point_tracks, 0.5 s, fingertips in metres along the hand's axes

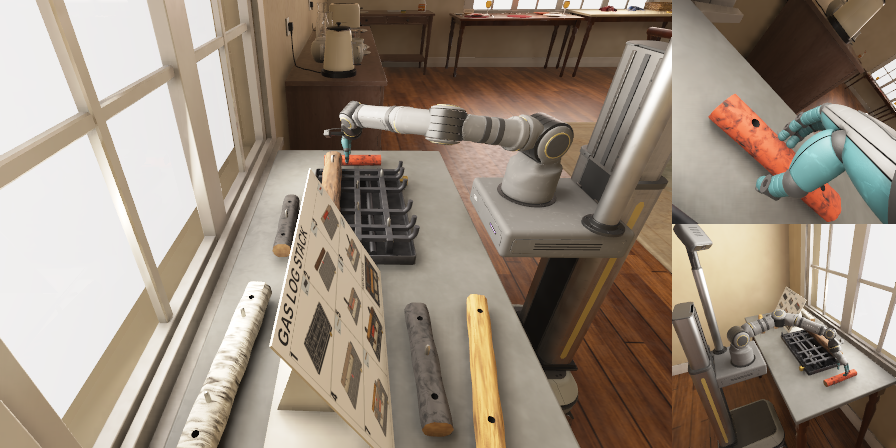R 37 -235 1334, -1 80 60, 1 -60 80, 46, tips 12 11 105, 17 69 105, 4 69 103. Base. Camera 1373, -1 -83 -56
0: (346.6, 121.9, 1.262)
1: (345.9, 159.6, 1.308)
2: (345.7, 150.8, 1.360)
3 thumb: (0.012, 0.011, 0.105)
4 index: (0.017, 0.069, 0.105)
5 middle: (0.004, 0.069, 0.103)
base: (0.000, 0.000, 0.000)

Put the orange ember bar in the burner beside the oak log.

0: (344.9, 112.1, 1.276)
1: (345.0, 151.2, 1.302)
2: (344.7, 142.5, 1.375)
3 thumb: (0.013, 0.002, 0.105)
4 index: (0.018, 0.080, 0.106)
5 middle: (0.002, 0.083, 0.109)
